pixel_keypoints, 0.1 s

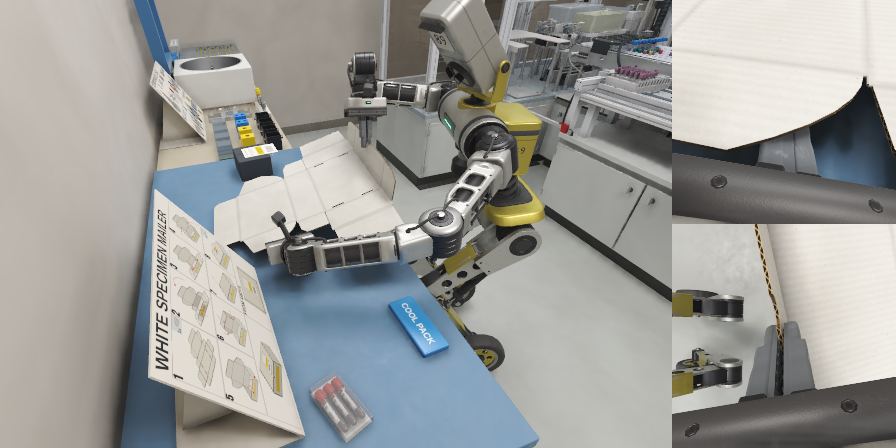R 85 -227 1040, 4 98 20, -97 9 -24, 3. L -137 44 963, -32 -13 94, 93 -24 28, 0. Base. Camera 1399, -3 -81 -59

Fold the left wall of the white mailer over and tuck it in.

R530336528532400525527400527 L456536500 B500500500
